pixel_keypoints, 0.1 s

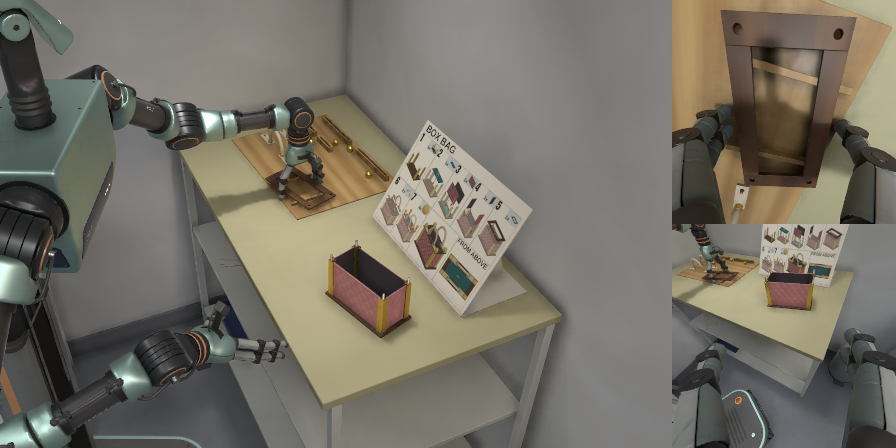R -164 205 1404, 49 -4 87, 82 37 -44, 126, tips 0 -75 146, 12 74 147, -12 74 147. L -101 -108 2114, -1 78 63, -75 41 -52, 115, tips 0 66 146, 12 -65 147, -12 -66 147. Base. Camera 1251, 1 -78 -62

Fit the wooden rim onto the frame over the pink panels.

R372678500383636500443686500 L462389500446455501480430499t500501500i500506500m500505500 B500500500
